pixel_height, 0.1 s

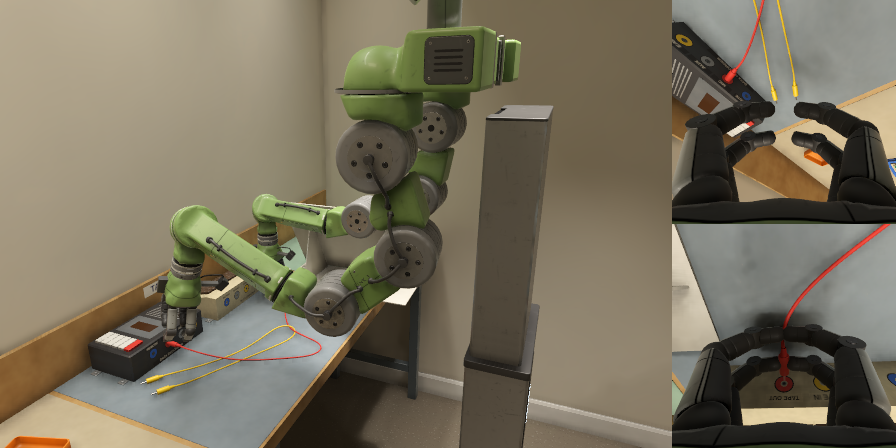R -213 634 1338, -2 100 1, -43 0 -90, 0, tips 18 -6 129, 18 6 130, -18 10 128, -18 -11 128. L -351 520 895, -29 95 9, 37 20 -91, 18, tips 19 17 130, 18 -17 130, -18 -17 131, -18 17 130. Base. Camera 660, -1 31 95, 100 2 0

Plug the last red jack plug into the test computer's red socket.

R268287027t500518485i500472475m500474480r500527480 L174331140500500500499t500501500i500500500m500500500r500500500 B500500500
